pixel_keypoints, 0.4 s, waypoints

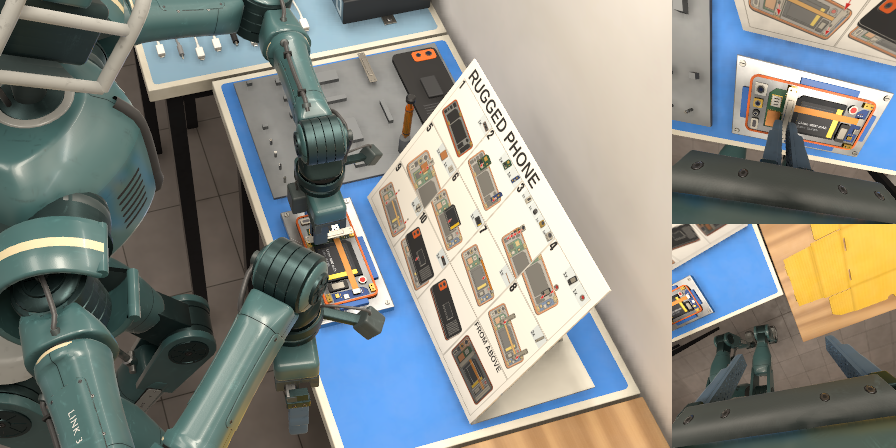R -51 177 1257, -3 61 79, 14 79 -60, 110. L -26 13 1649, -3 61 79, 29 76 -57, 7. Base. Camera 1360, 2 -61 -79

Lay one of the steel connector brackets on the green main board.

R454645500 L483438502484521503479504502 B500500500
